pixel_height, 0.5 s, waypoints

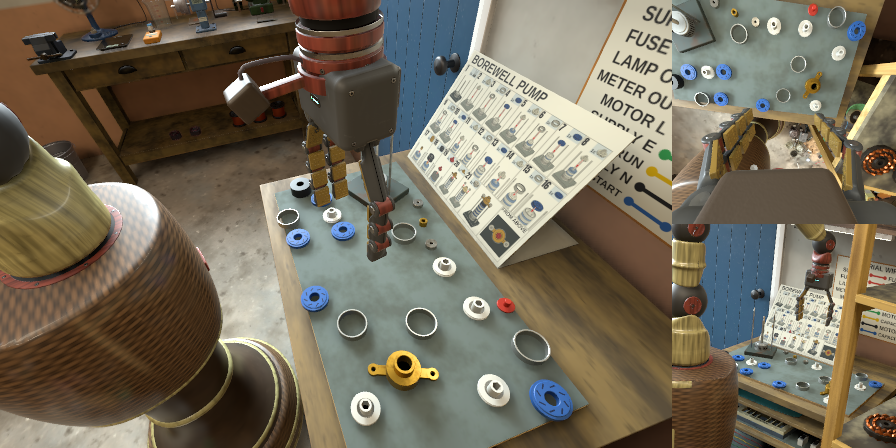R -2 267 267, 0 100 1, 46 1 -89, 97. Base. Camera 555, -5 72 69, 100 8 0

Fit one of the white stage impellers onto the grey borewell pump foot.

R363369138499545500434 B500500500
